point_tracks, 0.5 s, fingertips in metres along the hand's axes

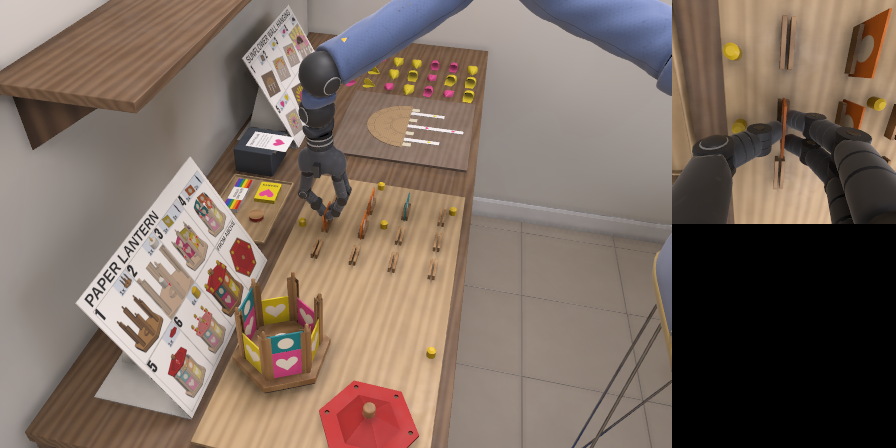R -22 -37 1417, 7 78 62, 97 10 -23, 0, tips 0 -11 176, 15 9 177, -15 9 178. Base. Camera 1742, 1 -77 -64
0: (321.6, 165.7, 1.343)
1: (321.7, 207.3, 1.419)
2: (329.8, 208.1, 1.415)
3 thumb: (0.000, -0.011, 0.176)
4 index: (0.015, 0.009, 0.177)
5 middle: (-0.015, 0.009, 0.178)
base: (0.000, 0.000, 0.000)

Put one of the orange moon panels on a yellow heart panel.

0: (312.8, 141.3, 1.238)
1: (313.9, 187.8, 1.314)
2: (322.8, 187.9, 1.311)
3 thumb: (0.000, 0.001, 0.170)
4 index: (0.015, -0.001, 0.174)
5 middle: (-0.015, 0.000, 0.173)
base: (0.000, 0.000, 0.001)
